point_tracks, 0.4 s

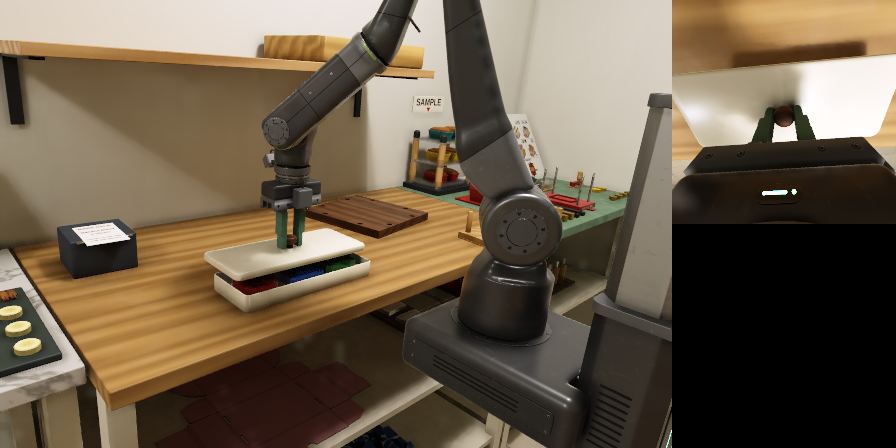R -91 33 978, -7 95 30, 75 -15 64, 27. Base. Camera 1270, 6 -95 -30
0: (291.1, 180.2, 0.942)
1: (278.9, 241.8, 0.963)
2: (298.3, 237.7, 0.993)
base: (0.000, 0.000, 0.000)

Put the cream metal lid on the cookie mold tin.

0: (297.3, 185.7, 0.930)
1: (286.1, 247.7, 0.953)
2: (303.0, 244.0, 0.979)
